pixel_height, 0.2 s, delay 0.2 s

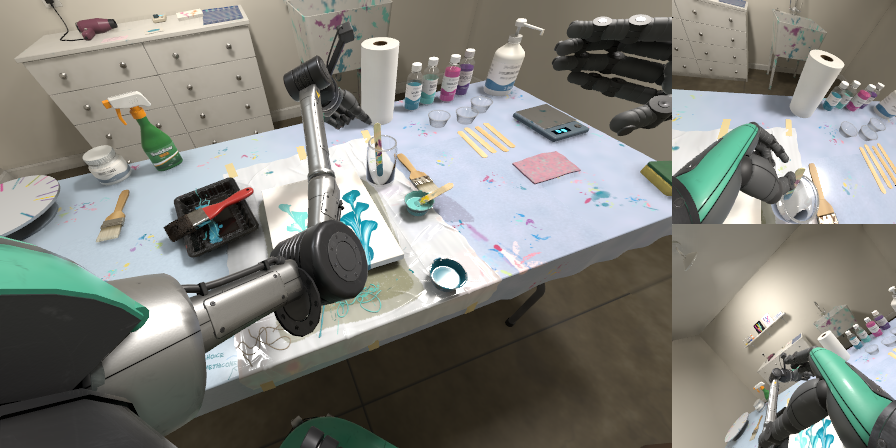R 220 111 255, -99 9 12, 10 -21 97, 96, tips 15 -12 123, 21 106 124, 4 106 125, -13 107 122, -28 104 102. L 43 343 630, 71 69 14, 40 -23 -89, 6, tips 15 -32 123, 16 -62 124, 6 -44 72, -10 -40 65, -21 -39 59. Camera 508, -5 75 66, 100 7 0

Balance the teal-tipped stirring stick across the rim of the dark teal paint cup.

R601073397 L365120160500500500508t500506501i499495502m500500502r500500501l500500501
